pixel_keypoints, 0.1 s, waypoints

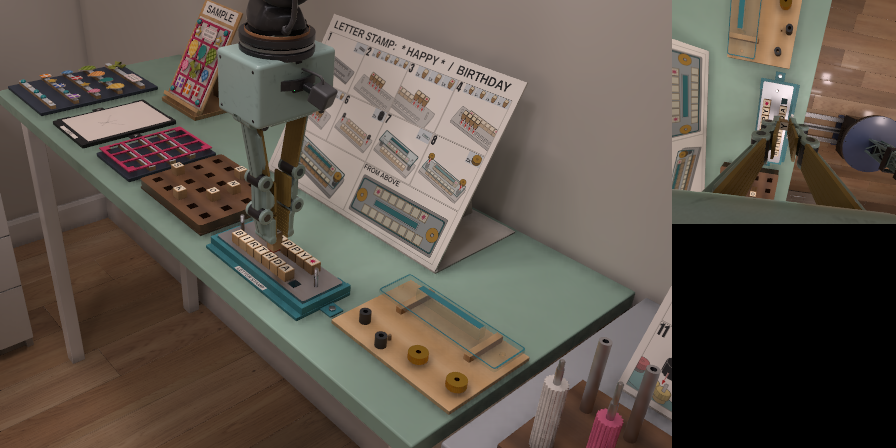R -82 -4 982, -6 85 53, -73 32 -60, 16. Camera 615, 4 -86 -52

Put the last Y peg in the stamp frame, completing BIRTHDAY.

R450387489460503487441513490
